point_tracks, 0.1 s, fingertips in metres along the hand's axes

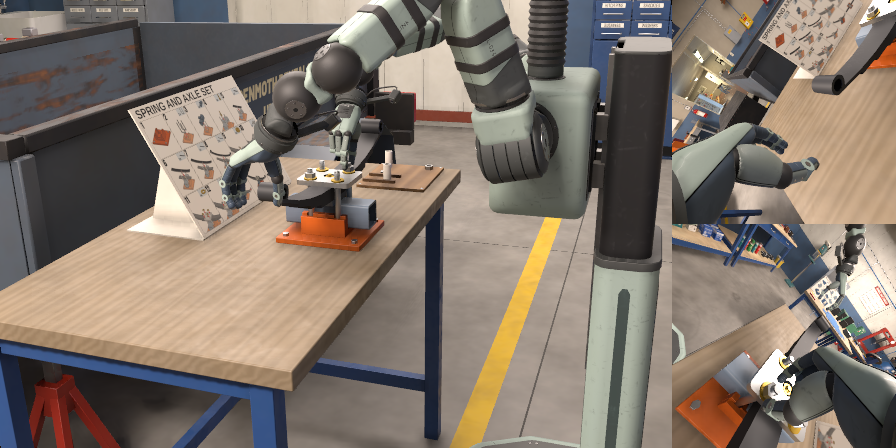R 25 -125 1652, 2 95 31, -36 29 -88, 16, tips 12 20 105, 13 59 105, 6 37 55, -9 35 49. L -120 -33 1256, 3 94 34, 82 17 -55, 40, tips 37 -22 103, 17 -75 105, 6 -75 107, -11 -74 102. Base. Camera 1388, -3 -94 -34
0: (346.4, 102.6, 1.615)
1: (350.4, 159.5, 1.668)
2: (344.2, 163.5, 1.636)
3 thumb: (0.012, 0.020, 0.105)
4 index: (0.013, 0.059, 0.105)
5 middle: (0.006, 0.037, 0.055)
6 ring: (-0.009, 0.035, 0.049)
10: (252.3, 125.7, 1.215)
11: (272.6, 204.8, 1.240)
12: (242.9, 198.7, 1.273)
13 thumb: (0.037, -0.022, 0.103)
14 index: (0.017, -0.075, 0.105)
15 middle: (0.006, -0.075, 0.107)
16 ring: (-0.011, -0.074, 0.102)
base: (0.000, 0.000, 0.000)

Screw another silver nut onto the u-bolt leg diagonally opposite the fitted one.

0: (345.8, 103.6, 1.614)
1: (346.6, 160.3, 1.669)
2: (348.8, 164.5, 1.634)
3 thumb: (0.012, 0.019, 0.105)
4 index: (0.013, 0.060, 0.105)
5 middle: (0.006, 0.037, 0.060)
6 ring: (-0.009, 0.034, 0.054)
10: (252.2, 126.0, 1.214)
11: (272.5, 205.1, 1.239)
12: (242.8, 199.0, 1.272)
14 index: (0.016, -0.074, 0.105)
15 middle: (0.006, -0.074, 0.107)
16 ring: (-0.011, -0.075, 0.103)
